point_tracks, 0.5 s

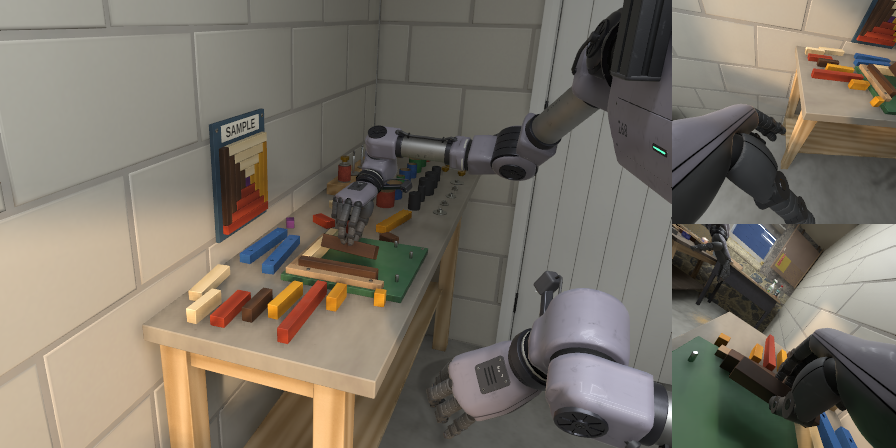R 34 34 1225, -22 97 -2, -43 -12 -90, 17, tips 15 28 124, 22 60 125, 5 60 125, -12 43 55, -28 40 51. L 194 214 730, 26 49 83, 96 -22 -18, 96, tips 15 12 123, 26 -105 124, 5 -106 125, -16 -106 122, -40 -102 103. Base. Camera 1387, 2 -93 -36
0: (362.3, 185.5, 1.227)
1: (353.6, 239.2, 1.241)
2: (346.8, 237.6, 1.208)
3: (0.015, 0.028, 0.124)
4: (0.022, 0.060, 0.125)
5: (0.005, 0.060, 0.125)
6: (-0.012, 0.043, 0.055)
7: (-0.028, 0.040, 0.051)
10: (477.9, 359.2, 0.631)
11: (527.2, 378.2, 0.720)
12: (438.5, 392.7, 0.741)
13: (0.015, 0.012, 0.123)
14: (0.026, -0.105, 0.124)
15: (0.005, -0.106, 0.125)
16: (-0.016, -0.106, 0.122)
17: (-0.040, -0.102, 0.103)
base: (0.000, 0.000, 0.000)

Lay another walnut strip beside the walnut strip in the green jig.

0: (354.3, 198.7, 1.223)
1: (346.4, 252.8, 1.222)
2: (343.6, 251.9, 1.201)
3: (0.016, 0.041, 0.120)
4: (0.021, 0.053, 0.123)
5: (0.005, 0.054, 0.122)
7: (-0.028, 0.041, 0.051)
10: (477.7, 359.3, 0.631)
11: (527.1, 378.2, 0.720)
12: (438.4, 392.6, 0.741)
